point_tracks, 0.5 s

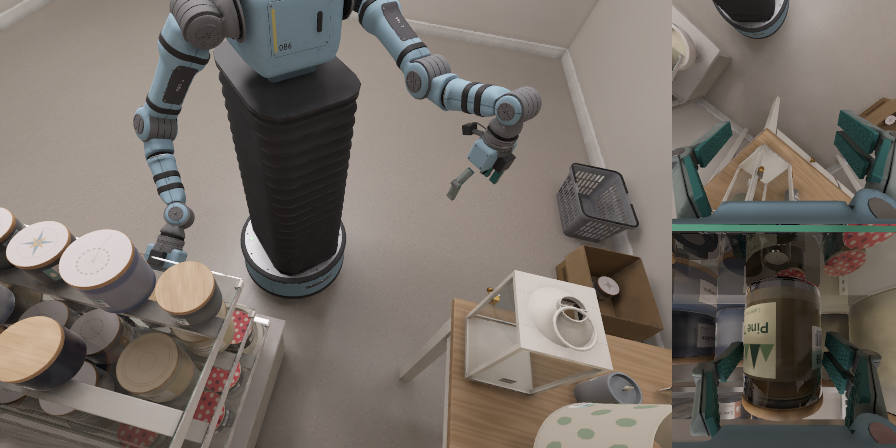R -450 200 833, -23 95 -19, 97 22 -7, 97. L 325 -88 839, -7 57 82, 85 -40 35, 120. Camera 1636, 7 -57 -82
0: (164.3, 257.4, 0.856)
1: (125.4, 300.1, 0.838)
2: (170.8, 311.8, 0.829)
10: (490.8, 149.7, 0.741)
11: (489.0, 176.5, 0.864)
12: (448.0, 197.4, 0.814)

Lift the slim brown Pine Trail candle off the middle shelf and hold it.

0: (164.3, 257.5, 0.856)
1: (131.7, 301.8, 0.836)
2: (164.2, 310.2, 0.830)
10: (490.9, 149.5, 0.741)
11: (489.1, 176.3, 0.864)
12: (448.1, 197.2, 0.815)
